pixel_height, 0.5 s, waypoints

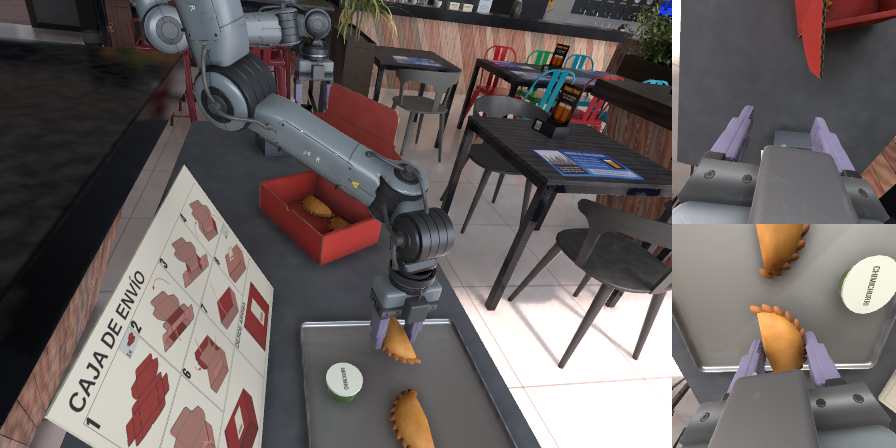R 160 514 459, 0 100 0, -95 0 -30, 52. L -24 349 1116, 5 100 -6, -95 3 -32, 74. Base. Camera 566, 7 55 83, 99 -12 0

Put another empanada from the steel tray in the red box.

R388281105500414502498 L312105217 B500500500
